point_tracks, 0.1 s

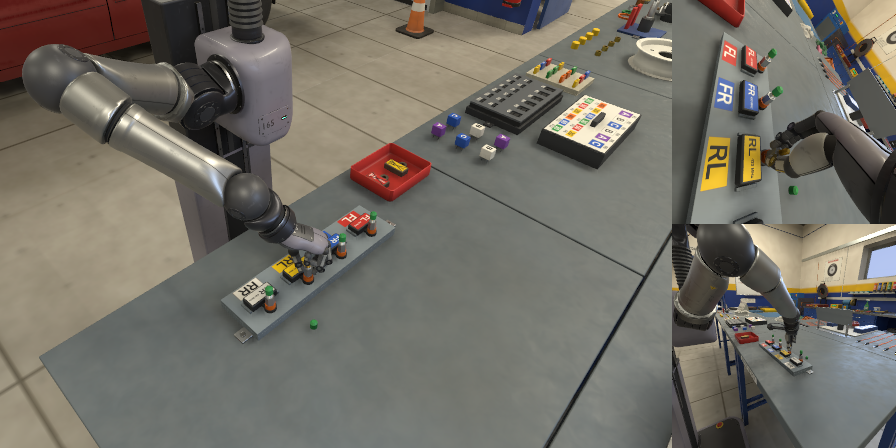R -47 76 831, -4 73 68, 99 -3 10, 8, tips 13 25 105, 20 44 105, 6 47 106, -8 35 48. Base. Camera 1524, 4 -74 -68
0: (309.3, 215.8, 0.750)
1: (301.1, 266.1, 0.830)
2: (316.8, 265.4, 0.833)
3: (0.013, 0.025, 0.105)
4: (0.020, 0.044, 0.105)
5: (0.006, 0.047, 0.106)
6: (-0.008, 0.035, 0.048)
base: (0.000, 0.000, 0.000)

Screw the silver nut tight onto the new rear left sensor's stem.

0: (309.3, 216.2, 0.750)
1: (300.3, 266.7, 0.830)
2: (317.7, 265.4, 0.834)
3: (0.013, 0.023, 0.105)
4: (0.020, 0.047, 0.105)
5: (0.006, 0.049, 0.106)
6: (-0.008, 0.036, 0.047)
